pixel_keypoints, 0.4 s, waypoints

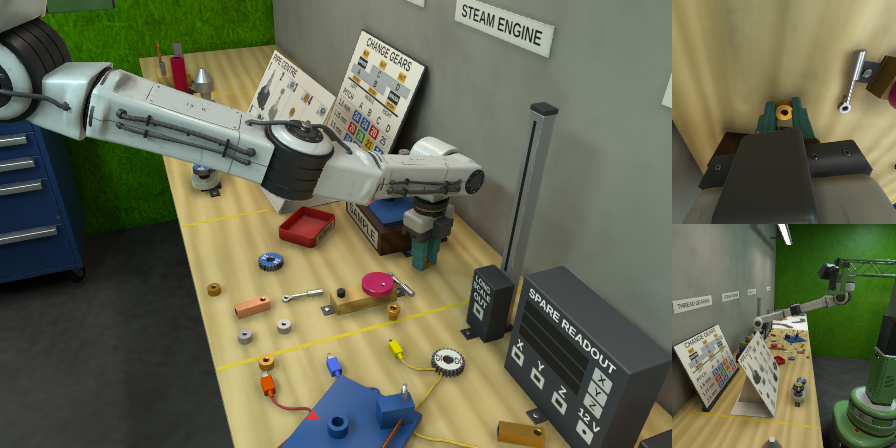R 181 74 1125, 1 84 54, -78 34 -52, 24. Base. Camera 683, 0 -84 -54

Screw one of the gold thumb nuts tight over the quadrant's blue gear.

R586424469586499469577509471 B500500500
